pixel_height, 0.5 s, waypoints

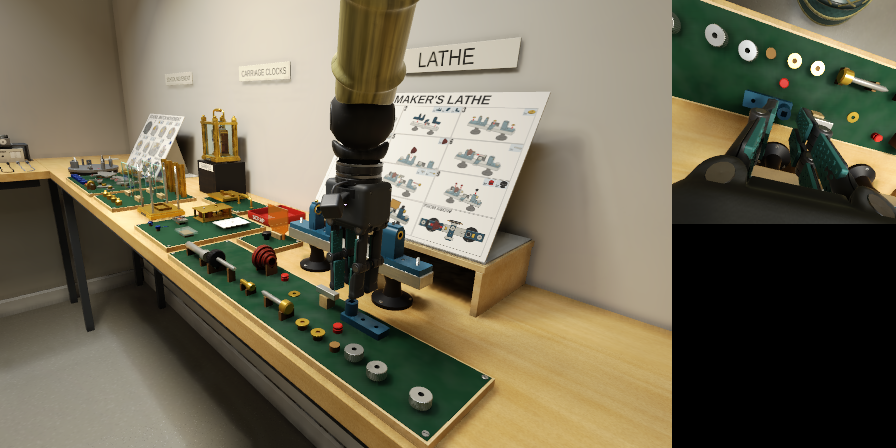R 34 239 519, 0 100 0, -69 0 73, 27. Base. Camera 305, 1 29 96, 100 -3 0

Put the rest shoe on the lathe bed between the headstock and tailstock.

R351283059500500500500 B500500500
